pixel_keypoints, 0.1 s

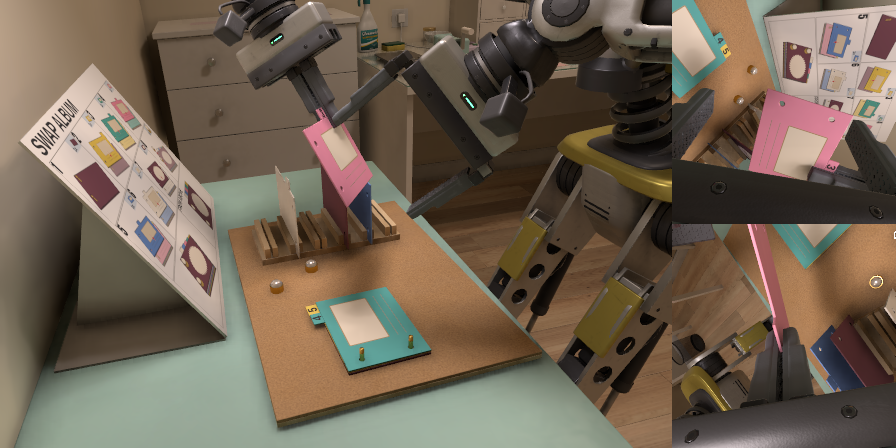R -7 -126 644, 50 85 17, -82 40 40, 2. L 48 -64 540, -71 50 49, -63 -76 -13, 110. Base. Camera 404, -5 -89 -45

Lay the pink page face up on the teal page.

R449217496510342487500354487 L651280502511300499580461496 B500500500
